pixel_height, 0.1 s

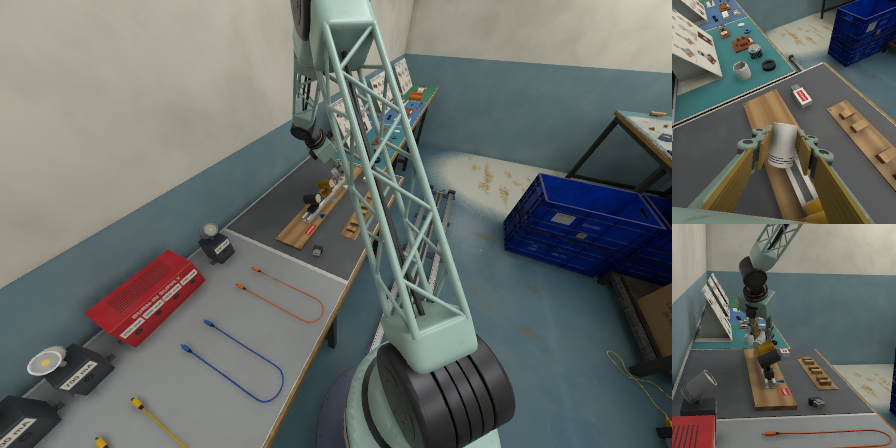R 17 599 1010, 41 80 44, 51 20 -84, 44. Base. Head -32 45. Camera 716, 0 70 71, 100 0 0

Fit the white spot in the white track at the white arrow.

R338167115501518500490 B500500500 E501500
